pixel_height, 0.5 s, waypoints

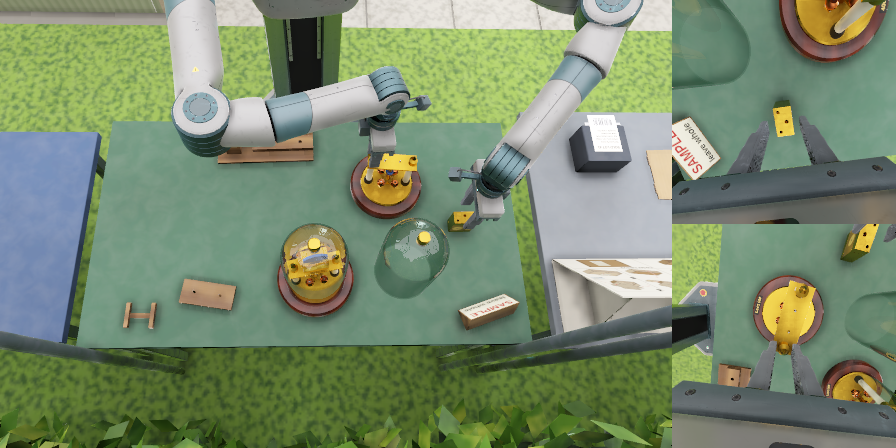R 121 1020 536, 1 100 -1, 8 -1 -100, 26. L 359 1096 422, 0 100 -1, -1 1 100, 52. Base. Camera 1189, 3 94 34, 100 -3 0

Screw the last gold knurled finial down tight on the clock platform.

R373155169500594500474 B500500500
